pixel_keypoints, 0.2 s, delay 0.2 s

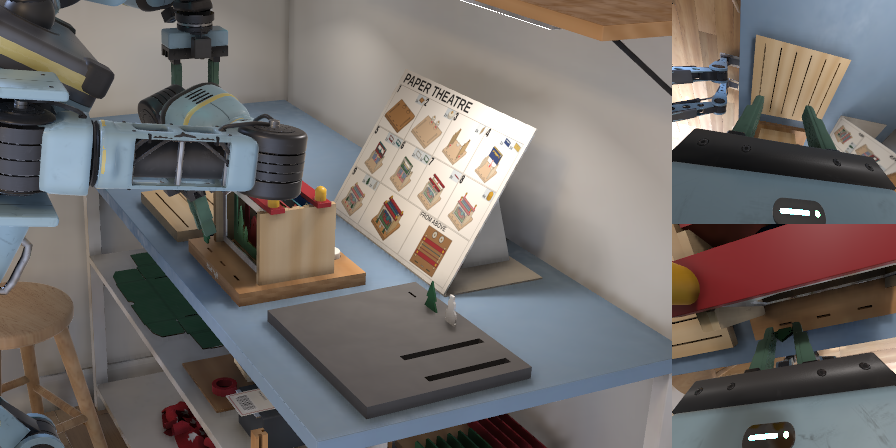R -218 0 1866, 23 85 47, 44 34 -83, 24. L -257 -236 2045, -4 93 36, 90 -12 41, 55. Base. Camera 1535, 3 -93 -36

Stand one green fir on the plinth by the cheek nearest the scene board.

R350410501369500496373506507 L359209500 B500500500
